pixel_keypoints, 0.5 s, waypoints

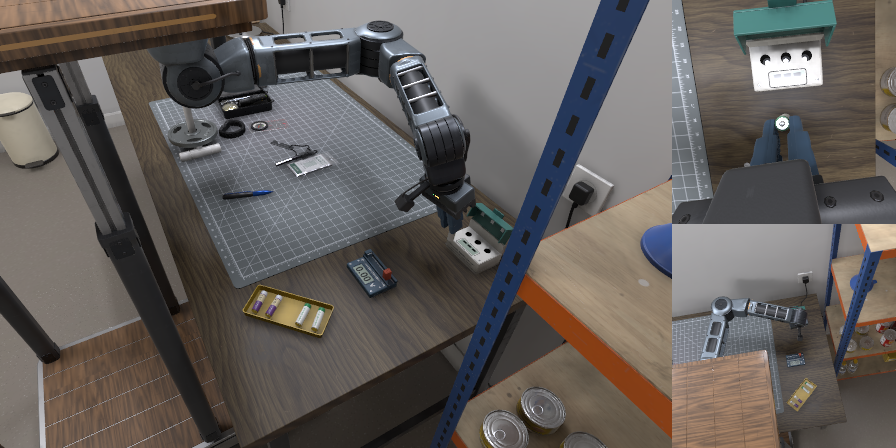R 236 -2 876, 29 60 75, 55 53 -64, 13. Camera 717, 0 -74 -67

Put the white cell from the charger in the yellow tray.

R548440473539518443548524454
